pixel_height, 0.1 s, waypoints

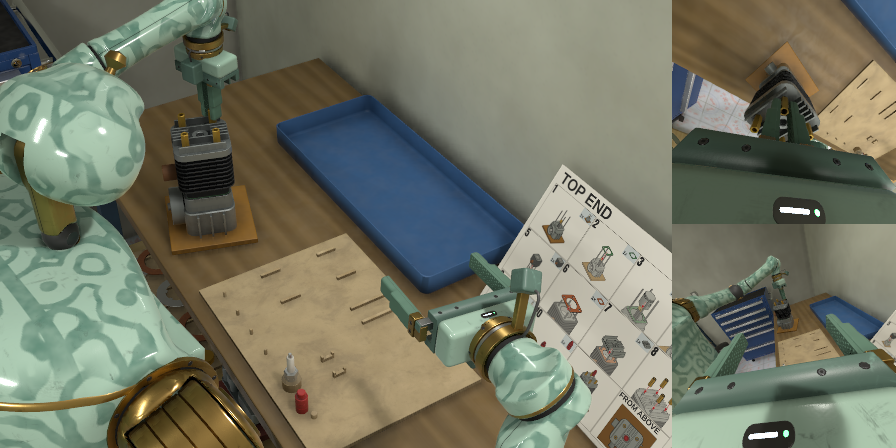R 110 720 770, -44 7 90, 90 9 43, 110. L -229 879 1379, 0 100 0, 78 0 -62, 11. Base. Camera 1109, 0 64 77, 100 1 0

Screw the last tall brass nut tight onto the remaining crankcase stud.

R434275390500499500500 L211110228500533499489 B500500500
